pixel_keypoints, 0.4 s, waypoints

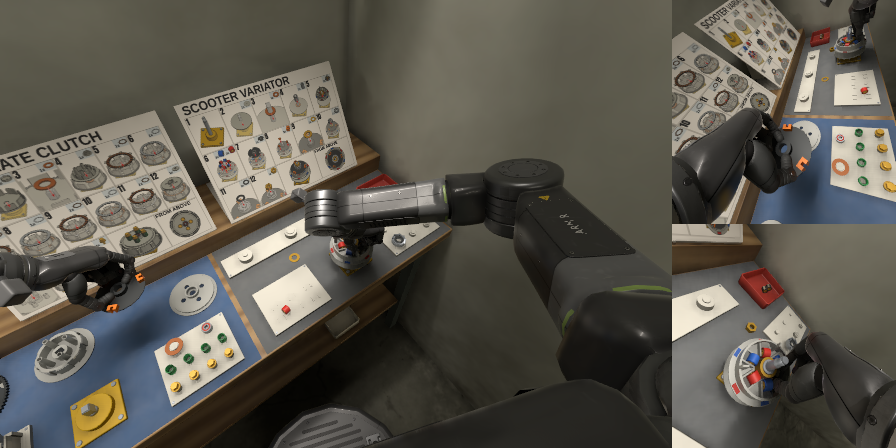R 57 52 721, 7 69 72, 71 -54 45, 6, tips 15 32 124, 15 63 125, 6 43 74, -10 40 66, -21 39 60. L -401 126 557, 21 69 70, -34 72 -60, 11, tips 17 -29 107, 17 -65 108, 6 -46 62, -10 -43 56, -22 -42 51. Base. Head -15 50. Camera 666, 0 -64 -77

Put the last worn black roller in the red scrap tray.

R521479506520535507525529503t500506500i500500500m500500500r500500500l500501499 L233538501283605507291591495t501491496i502511494m500500500r500501500l501501501 B500500500 E500500
